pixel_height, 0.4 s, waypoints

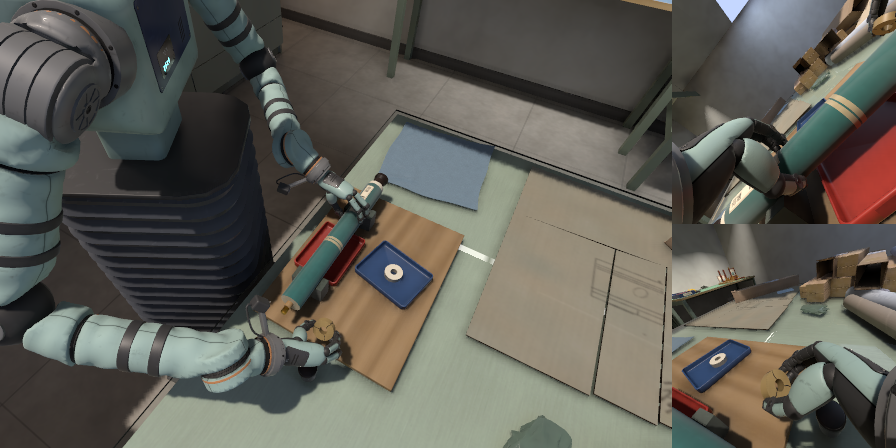R -2 677 294, 29 60 75, 88 15 -46, 32, tips 13 17 105, 17 62 105, 3 61 105. L 58 683 573, 37 91 -21, -78 42 45, 38, tips 14 -14 104, 19 -65 105, 4 -66 106. Base. Camera 753, 2 78 63, 100 -3 0

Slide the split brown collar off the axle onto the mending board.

R346334071467491506486t503528491i499482495m501493498 L350217066499500500485t504461485i498529490m499515496 B500499500
